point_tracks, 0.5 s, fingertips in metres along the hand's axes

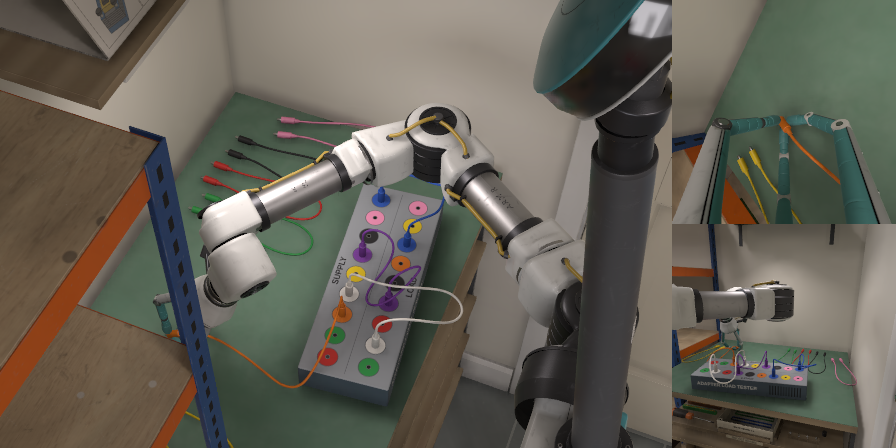R -269 183 1710, -46 41 79, 83 52 22, 10, tips 0 -13 198, 9 5 197, -9 5 197. Base. Camera 1486, -1 -61 -79
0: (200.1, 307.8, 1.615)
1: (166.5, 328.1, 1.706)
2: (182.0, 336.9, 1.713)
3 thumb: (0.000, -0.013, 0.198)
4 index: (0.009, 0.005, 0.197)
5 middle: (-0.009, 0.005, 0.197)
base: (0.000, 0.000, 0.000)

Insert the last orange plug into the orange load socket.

0: (198.9, 302.0, 1.602)
1: (167.7, 324.2, 1.694)
2: (178.1, 330.2, 1.698)
3 thumb: (0.000, -0.007, 0.196)
4 index: (-0.001, 0.000, 0.194)
5 middle: (0.000, 0.001, 0.194)
